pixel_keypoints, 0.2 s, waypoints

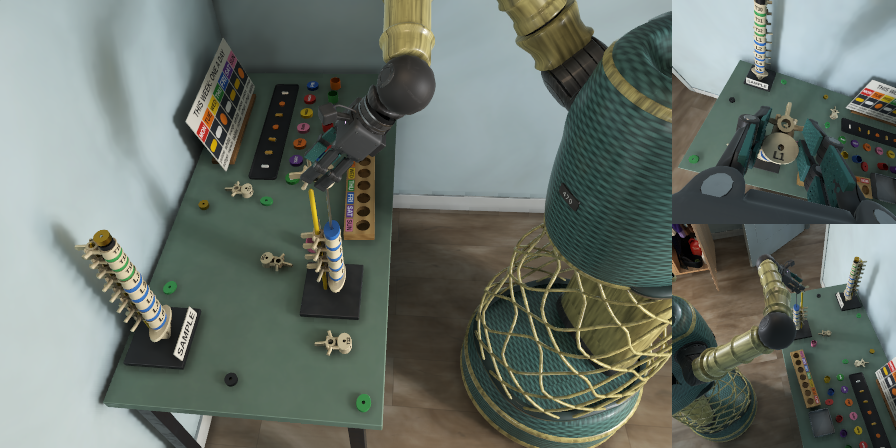R -30 -102 920, -59 46 67, 9 -78 62, 43. Base. Camera 1063, -7 -64 -77

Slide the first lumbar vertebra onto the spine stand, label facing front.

R523360505481433509484403501 B500500500
